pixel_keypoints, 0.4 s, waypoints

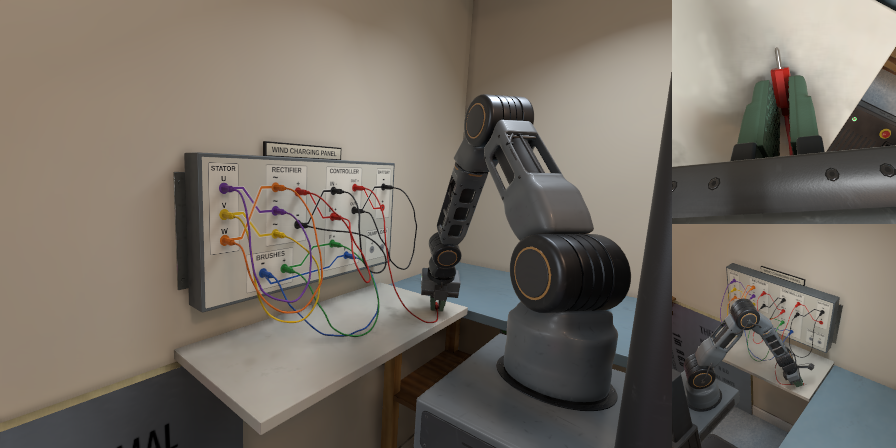R 280 220 1028, 5 83 55, 98 5 -17, 12. Base. Camera 378, 3 -99 -15

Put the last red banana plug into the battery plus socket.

R616518434610575435618571442 B500500500
